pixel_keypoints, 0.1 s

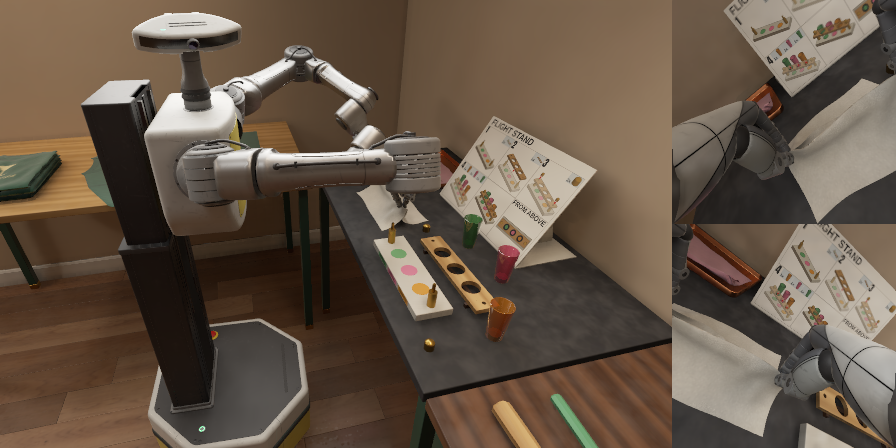R 194 -59 1209, 1 84 54, 98 -11 16, 0, tips 18 48 132, 17 61 137, 7 49 68, -11 46 60. L 152 -166 1379, 0 85 53, -98 10 -16, 0, tips 18 -44 132, 18 -60 134, 7 -49 68, -12 -47 60. Base. Camera 670, 0 -84 -54

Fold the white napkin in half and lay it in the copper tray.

R568395495561451495568450495t505536478i511449468m500499500r500500500 L548358494543409494548409494t505462479i508537477m500500500r500501500 B500500500
